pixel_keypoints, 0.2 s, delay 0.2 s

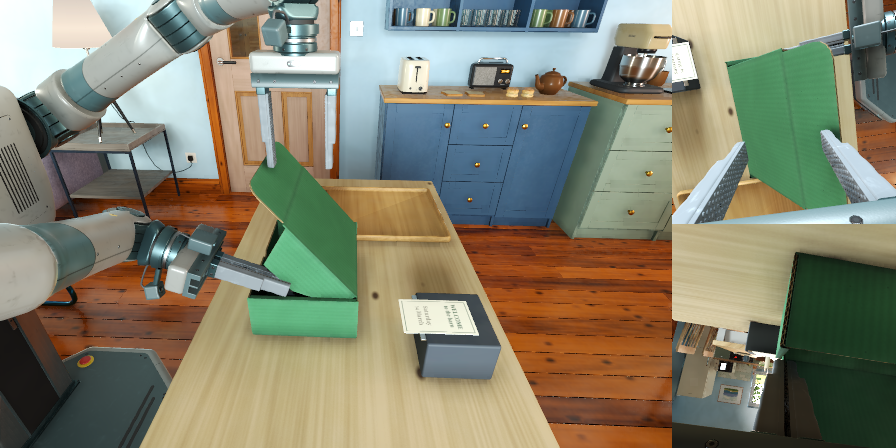R -89 102 604, 93 33 15, 3 -49 87, 2. L -60 -109 615, -1 86 50, -100 -3 4, 86. Base. Camera 497, 1 -87 -50

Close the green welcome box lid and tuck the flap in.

R375556502445593503447584496 L442328515417434511478437512 B500500500
